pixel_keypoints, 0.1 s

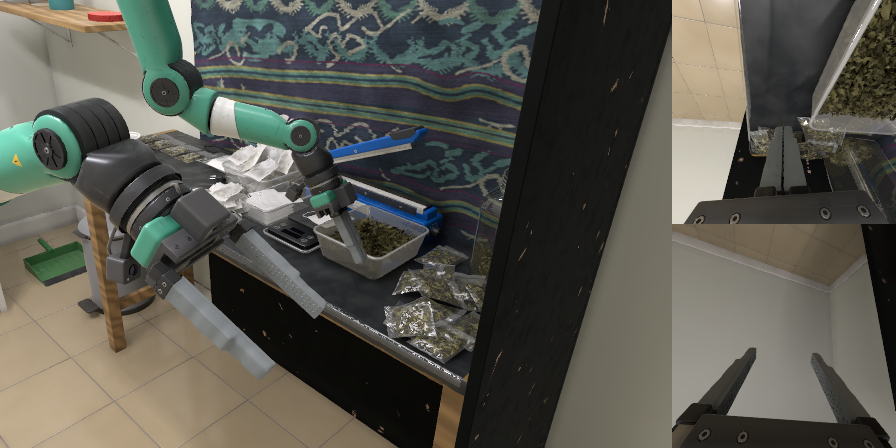R -41 89 461, 74 67 -7, 43 -39 82, 80. L 43 58 1014, 42 89 18, 46 -38 80, 0. Base. Camera 588, 4 -89 -45

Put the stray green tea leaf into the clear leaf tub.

R348513500418709500477612500 L500440533530518539528523543 B500500500
